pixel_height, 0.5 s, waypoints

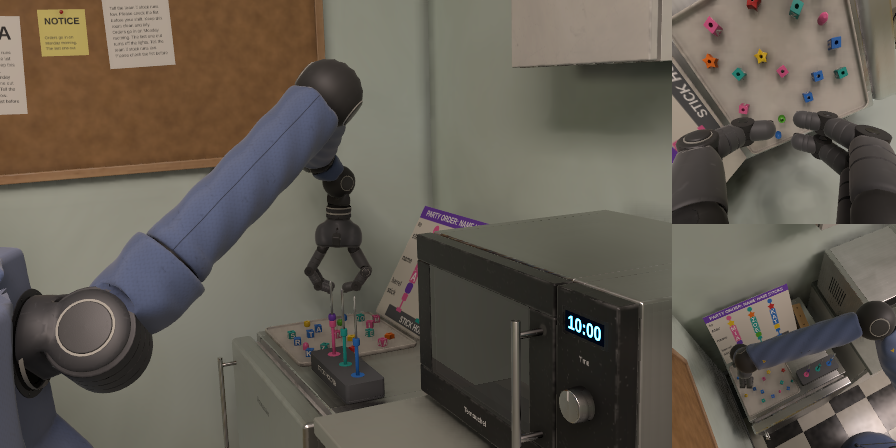R -19 500 1832, -5 100 0, -99 -5 13, 19, tips 0 -21 158, 15 20 160, -15 20 160. Base. Camera 597, -1 18 98, 100 5 0

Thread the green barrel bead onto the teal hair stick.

R339307046502500500499t500500500i500499500m500500500 B500500500
